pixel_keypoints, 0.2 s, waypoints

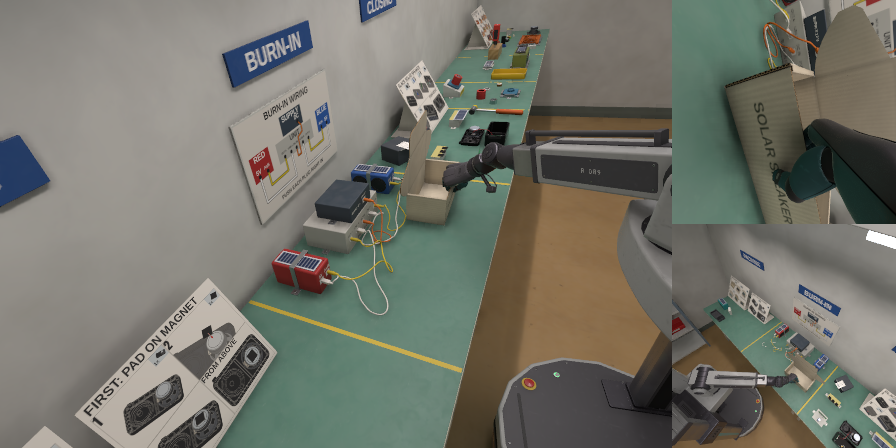R 413 -121 1304, 21 32 92, -98 3 21, 0, tips 16 43 122, 20 56 121, 5 52 123, -12 49 120, -28 51 106. Base. Camera 785, -15 -80 -58

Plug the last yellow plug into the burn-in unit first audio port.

R615425504614447504609448503t503538474i500477489m500483490r501494497l500501500 B500500500
